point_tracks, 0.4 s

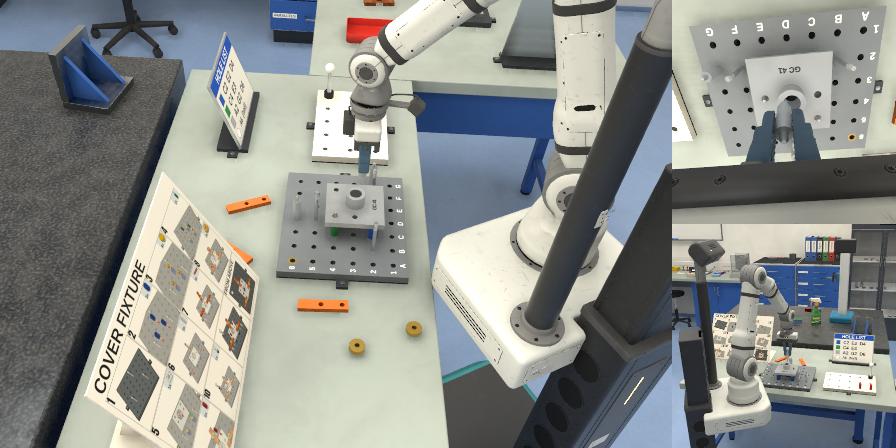R 55 -120 1256, -4 70 71, -3 71 -71, 15. Base. Camera 1816, 4 -71 -70
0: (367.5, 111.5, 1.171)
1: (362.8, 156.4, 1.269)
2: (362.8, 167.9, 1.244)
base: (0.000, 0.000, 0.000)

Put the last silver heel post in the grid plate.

0: (381.5, 160.0, 1.108)
1: (375.6, 205.2, 1.202)
2: (375.8, 215.2, 1.183)
